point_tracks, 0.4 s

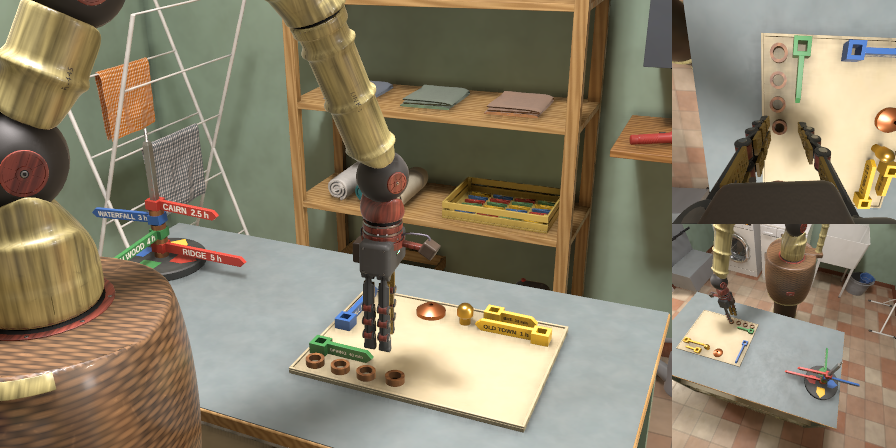R 80 180 1357, 3 92 39, 37 -37 85, 45. Base. Camera 1619, -4 -92 -39
0: (382.0, 265.6, 1.310)
1: (376.0, 338.7, 1.329)
2: (388.4, 320.1, 1.385)
base: (0.000, 0.000, 0.000)

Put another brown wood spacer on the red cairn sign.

0: (393.2, 278.7, 1.299)
1: (387.6, 352.5, 1.317)
2: (399.6, 333.1, 1.373)
